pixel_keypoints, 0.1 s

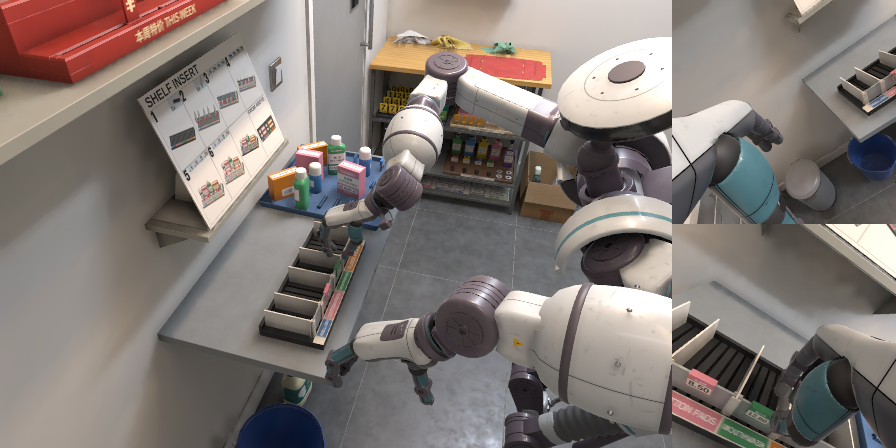R 6 70 1337, -11 78 62, -94 -27 18, 18, tips 22 39 153, 30 77 155, 6 77 154. L 75 257 836, 0 79 61, 95 20 -26, 119, tips 22 14 152, 30 -130 154, 6 -130 154. Base. Camera 972, 0 -80 -61

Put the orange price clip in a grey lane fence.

R511462530512519528498514528t500500500i500500500m500500500 L549660501587753501505717501 B500500500
